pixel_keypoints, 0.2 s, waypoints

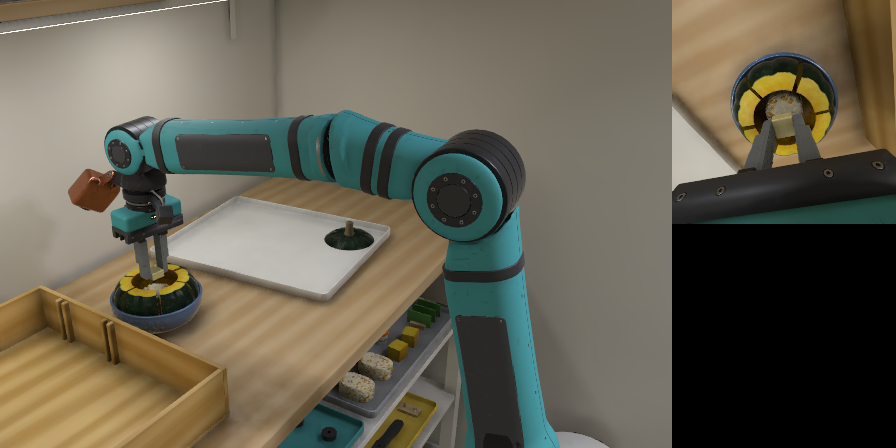R -320 77 1186, 0 91 42, -66 31 -68, 24. Base. Camera 668, 1 -91 -42

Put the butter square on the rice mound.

R312488508329575506310587510 B500500500
